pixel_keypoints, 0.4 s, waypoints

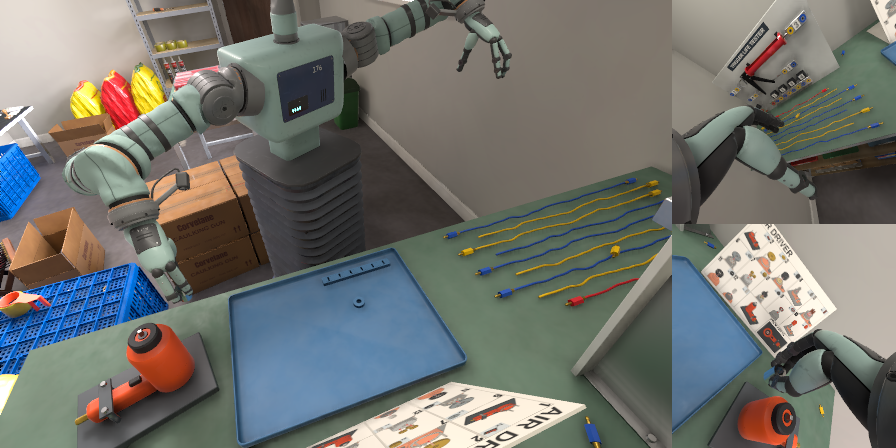R -244 100 518, 11 77 63, 44 53 -72, 10, tips 12 28 104, 21 49 106, 5 51 105. L 332 -356 762, 10 76 64, -67 -42 61, 81, tips 13 10 103, 18 -89 104, 3 -90 105. Base. Camera 609, -10 -76 -64

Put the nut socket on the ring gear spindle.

R249552477294625475292641486t505517494i496488495m500494497 L652179500622266500662275500 B500500500
